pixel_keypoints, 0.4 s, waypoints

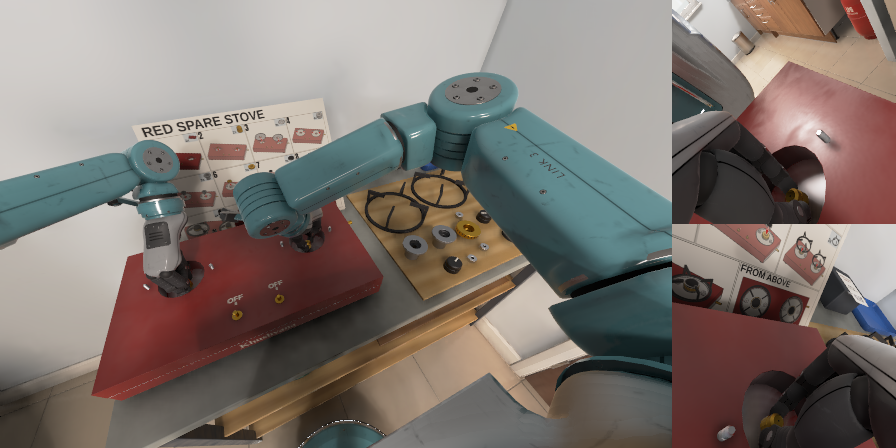R -64 41 507, -1 70 71, 43 -64 63, 2, tips 14 34 124, 16 58 125, 6 45 64. L -292 113 437, 1 70 72, -28 -69 67, 2, tips 16 -34 124, 16 -58 125, 6 -45 63. Base. Head -23 46. Camera 1273, 0 -70 -72

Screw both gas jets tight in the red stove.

R465465496469529503474523492t503514496i502488496m500500500 L314526501351578497349590506t500487496i502512495m500501500 B500500500 E501500
